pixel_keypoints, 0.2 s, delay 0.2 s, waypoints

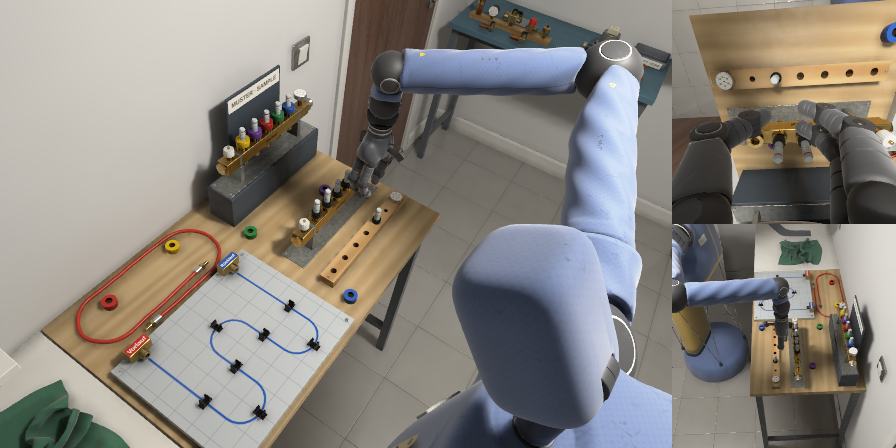R 90 -110 1378, -9 66 75, -65 53 -54, 33, tips 0 -28 176, 15 27 178, -15 27 178. Camera 1118, 9 -66 -75

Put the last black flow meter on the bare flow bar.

R544393505541432508536454500t500500500i500500499m500500500
